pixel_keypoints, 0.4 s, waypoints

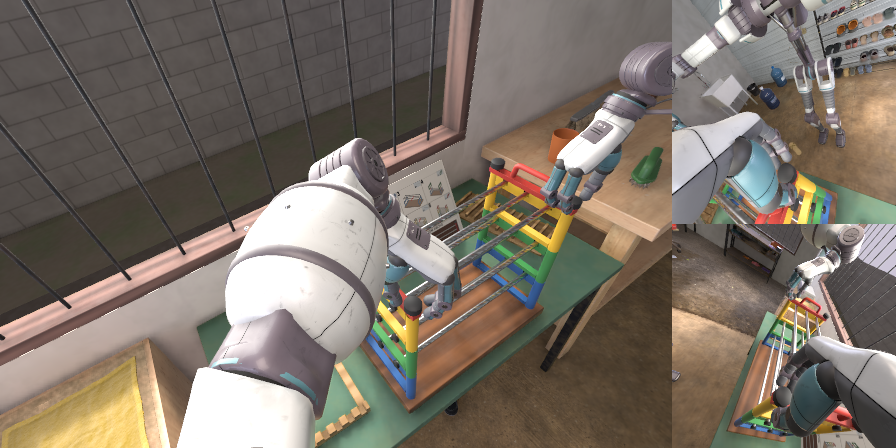R 488 -53 713, 21 70 68, -93 36 -9, 34, tips 21 29 153, 34 84 155, 9 84 154. L 132 129 584, 3 72 69, -97 -15 20, 35, tips 22 -29 153, 34 -84 155, 9 -83 154. Base. Camera 918, -13 -73 -67

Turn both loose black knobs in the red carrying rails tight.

R757388490736449513735472482t500502500i500502500m500501500 L584536512563626472589602529t500499500i500500500m500498500 B500500500
